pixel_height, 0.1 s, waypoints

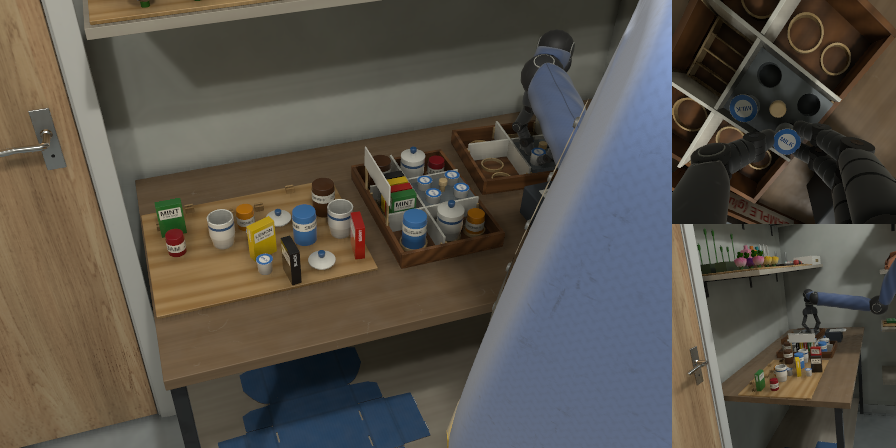R 465 943 1437, 1 100 -1, 70 -1 -72, 19, tips 0 -21 176, 15 21 177, -15 21 177. Base. Camera 1021, -1 63 78, 100 2 0

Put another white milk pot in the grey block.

R536152072501500501485t500510496i500491497m500490497 B500500500
